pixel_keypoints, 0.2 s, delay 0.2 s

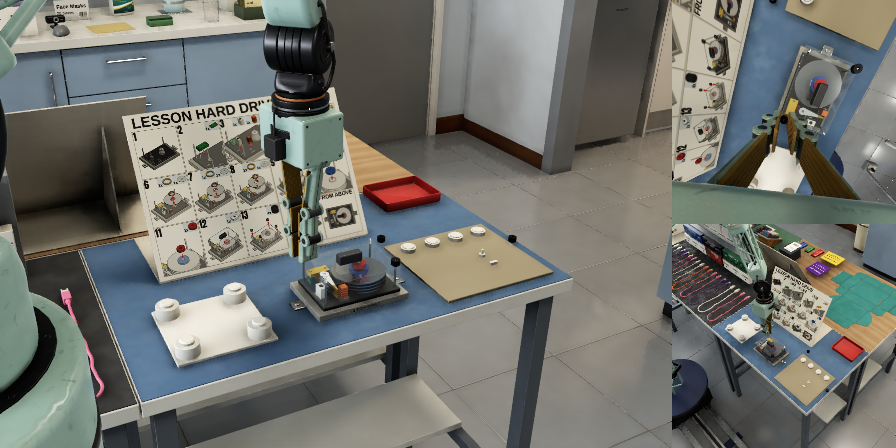R -55 36 1247, 0 90 44, 62 35 -70, 14. Base. Camera 665, 0 -90 -44

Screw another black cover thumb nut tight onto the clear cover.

R465432500467526498466535502 B500500500
